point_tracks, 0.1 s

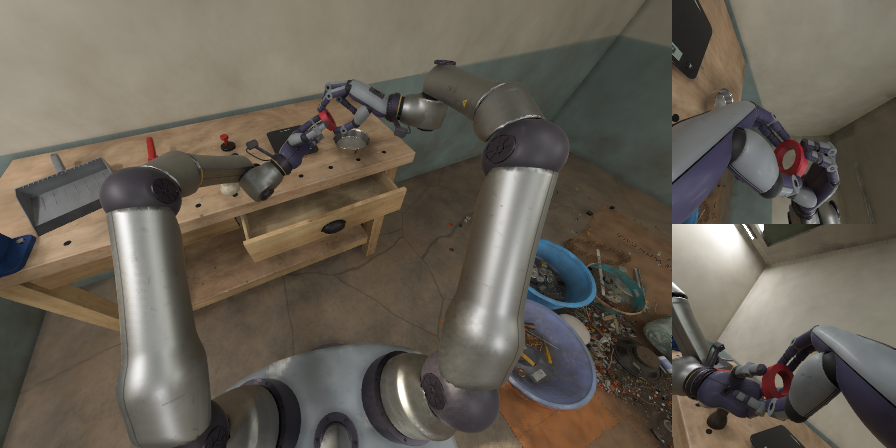R -15 -285 599, -78 25 57, -56 -68 -48, 51, tips 17 16 137, 25 82 138, 6 85 138, -11 28 75. L -33 -279 610, 83 -41 -38, -5 63 -78, 56, tips 16 -15 137, 26 -87 138, 5 -88 139, -11 -28 71. Camera 1436, 0 -61 -80
0: (368.3, 90.2, 0.530)
1: (336.8, 128.2, 0.616)
2: (321.5, 104.2, 0.582)
3: (0.017, 0.016, 0.137)
4: (0.025, 0.082, 0.138)
5: (0.006, 0.085, 0.138)
6: (-0.011, 0.028, 0.075)
10: (289.7, 144.6, 0.656)
11: (321.4, 124.7, 0.581)
12: (324.0, 117.1, 0.640)
13: (0.016, -0.015, 0.137)
14: (0.026, -0.087, 0.138)
15: (0.005, -0.088, 0.139)
16: (-0.011, -0.028, 0.071)

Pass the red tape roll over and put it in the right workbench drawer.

0: (370.5, 89.3, 0.529)
1: (337.1, 125.1, 0.611)
2: (325.1, 106.0, 0.584)
3: (0.018, 0.036, 0.134)
4: (0.024, 0.071, 0.136)
5: (0.005, 0.073, 0.135)
6: (-0.011, 0.028, 0.072)
10: (283.9, 147.9, 0.662)
11: (314.2, 129.6, 0.579)
12: (318.2, 119.9, 0.652)
13: (0.017, -0.003, 0.136)
14: (0.027, -0.097, 0.138)
15: (0.005, -0.098, 0.138)
16: (-0.011, -0.029, 0.081)
